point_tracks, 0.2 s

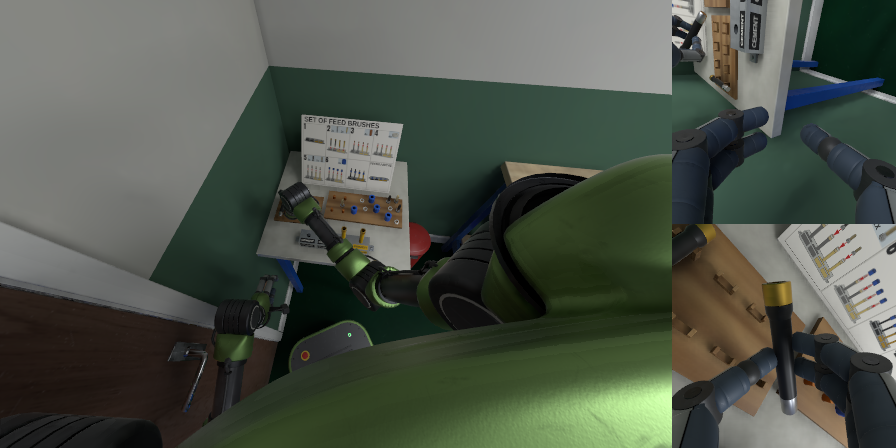R -122 -84 921, 21 -23 95, 64 -70 -31, 9, tips 0 -13 144, 12 13 146, -12 13 146. L -207 201 729, 5 -31 95, -4 95 31, 26, tips 0 22 145, 12 -21 147, -12 -21 147. Base. Head -22 60. Camera 845, 0 -50 -87
0: (294.1, 207.3, 0.807)
1: (303.2, 205.0, 0.926)
2: (307.4, 199.9, 0.916)
3: (0.000, -0.013, 0.144)
4: (0.012, 0.013, 0.146)
5: (-0.012, 0.013, 0.146)
10: (257.4, 310.0, 0.615)
11: (271.6, 290.9, 0.736)
12: (270.9, 278.7, 0.721)
13: (0.000, 0.022, 0.145)
14: (0.012, -0.021, 0.147)
15: (-0.012, -0.021, 0.147)
base: (0.000, 0.000, 0.000)
head: (-0.392, 1.044)

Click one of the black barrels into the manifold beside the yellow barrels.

0: (298.8, 215.9, 0.796)
1: (306.3, 205.2, 0.906)
2: (307.7, 200.9, 0.896)
3: (0.000, 0.016, 0.126)
4: (0.012, -0.011, 0.133)
5: (-0.012, -0.013, 0.133)
10: (257.5, 309.9, 0.615)
11: (271.6, 290.9, 0.736)
12: (270.9, 278.7, 0.721)
head: (-0.389, 1.042)
